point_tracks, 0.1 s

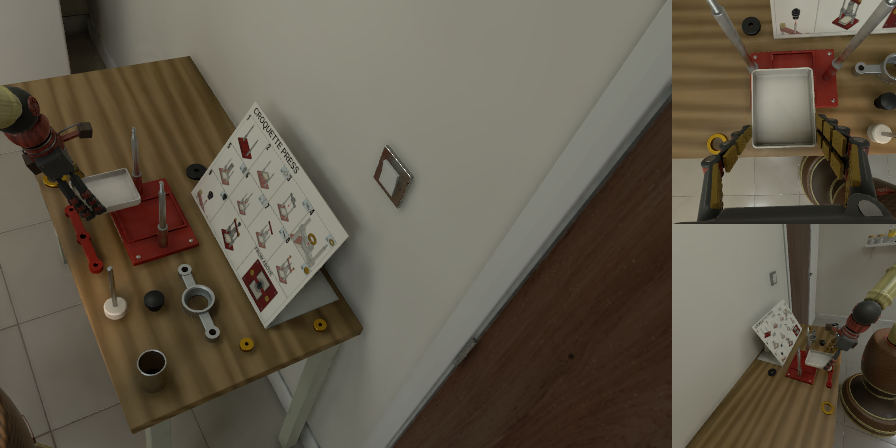R -537 -67 1285, 10 47 87, 50 73 -46, 99. Base. Camera 1944, 20 -62 -75
0: (56.8, 160.2, 1.180)
1: (76.6, 172.5, 1.313)
2: (93.9, 212.0, 1.258)
base: (0.000, 0.000, 0.000)

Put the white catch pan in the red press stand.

0: (83.6, 168.8, 1.203)
1: (101.3, 181.2, 1.334)
2: (118.0, 218.9, 1.280)
